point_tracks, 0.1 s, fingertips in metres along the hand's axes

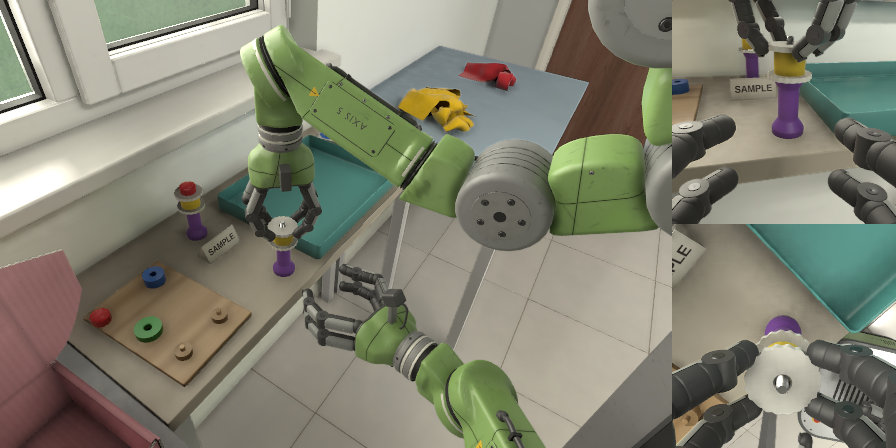R -84 1 682, -6 76 65, 97 -10 21, 28, tips 19 -22 146, 18 22 146, -18 20 146, -18 -22 146. L -10 104 655, -70 -41 59, 72 -42 56, 59, tips 18 38 147, 18 -37 147, -18 -37 147, -18 37 147. Base. Camera 548, 6 -76 -65
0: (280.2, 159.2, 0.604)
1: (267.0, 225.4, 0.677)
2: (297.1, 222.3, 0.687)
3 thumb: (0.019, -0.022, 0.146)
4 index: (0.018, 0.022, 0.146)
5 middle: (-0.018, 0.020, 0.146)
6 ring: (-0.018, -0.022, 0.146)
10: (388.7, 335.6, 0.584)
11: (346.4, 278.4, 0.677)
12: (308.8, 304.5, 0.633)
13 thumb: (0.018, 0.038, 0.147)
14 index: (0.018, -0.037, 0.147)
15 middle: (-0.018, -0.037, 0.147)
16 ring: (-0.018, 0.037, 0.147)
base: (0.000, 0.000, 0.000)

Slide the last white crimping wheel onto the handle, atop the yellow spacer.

0: (280.3, 159.5, 0.605)
1: (266.8, 225.9, 0.677)
2: (297.7, 222.3, 0.688)
3 thumb: (0.019, -0.023, 0.146)
4 index: (0.018, 0.022, 0.145)
5 middle: (-0.018, 0.021, 0.146)
6 ring: (-0.018, -0.023, 0.146)
10: (381.7, 332.0, 0.589)
11: (338.1, 277.8, 0.678)
12: (307.9, 297.7, 0.643)
13 thumb: (0.018, 0.030, 0.147)
14 index: (0.018, -0.030, 0.147)
15 middle: (-0.018, -0.030, 0.147)
16 ring: (-0.018, 0.030, 0.147)
